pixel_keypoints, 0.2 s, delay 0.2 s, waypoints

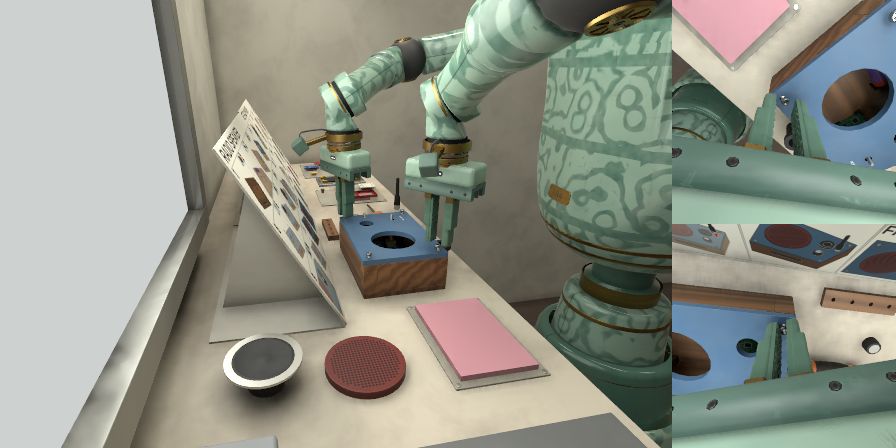R 19 -29 769, 3 93 37, -50 -30 81, 8. L 165 18 623, 2 93 37, -73 -24 64, 18. Base. Camera 1145, -3 -93 -37

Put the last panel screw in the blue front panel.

R507390502509482504507477499 L608405500 B500500500
